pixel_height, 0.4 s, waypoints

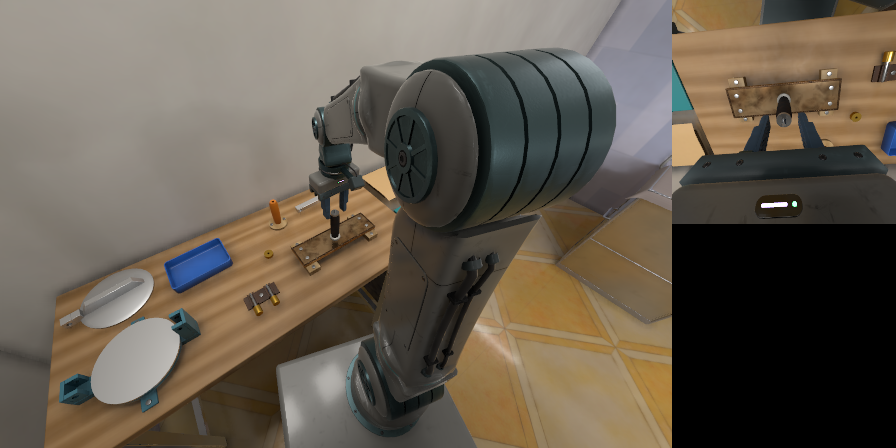R -3 441 452, 0 100 -1, -82 0 -57, 40. Camera 580, 0 74 67, 100 0 0

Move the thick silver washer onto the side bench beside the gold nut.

R334209137500500500460
